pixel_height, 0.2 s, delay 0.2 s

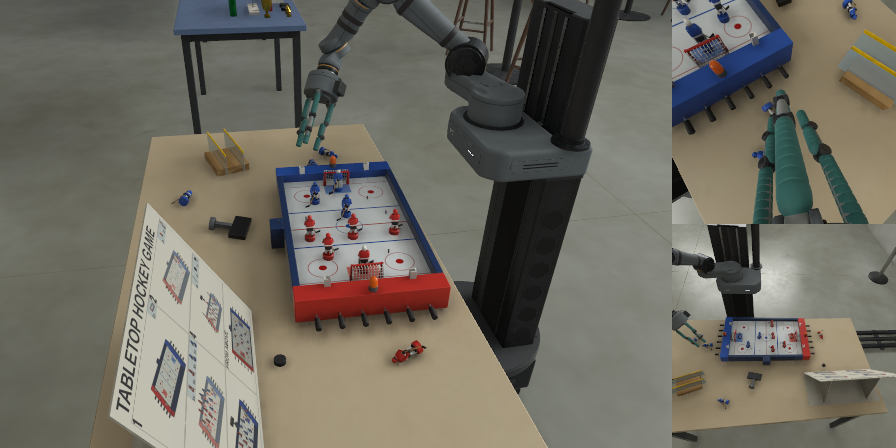R -70 667 1420, -24 71 -66, -87 -46 -17, 42. Base. Camera 739, 1 55 83, 100 -1 0

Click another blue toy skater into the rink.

R308144064486472491500
